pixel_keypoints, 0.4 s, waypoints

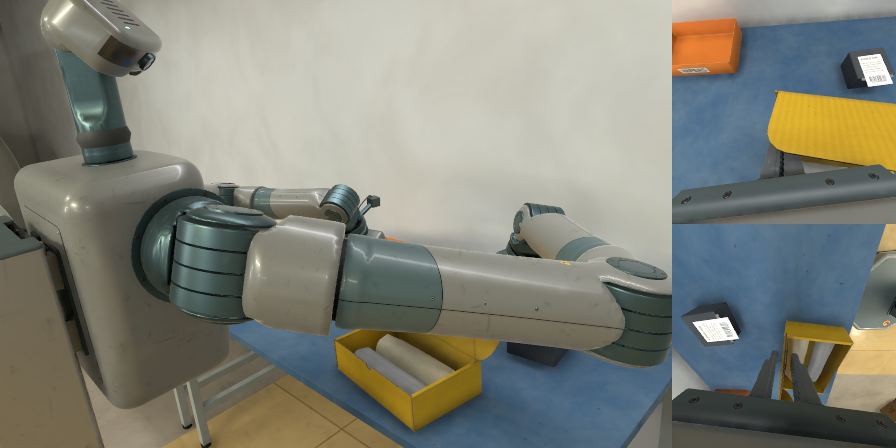R 320 192 1054, -12 74 67, -86 26 -43, 24. L 111 140 1284, 40 71 59, 74 13 -66, 3. Base. Camera 751, -11 -95 -31

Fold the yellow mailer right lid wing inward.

R674580500660635497648643502 L526533500548583498539580502 B500500500
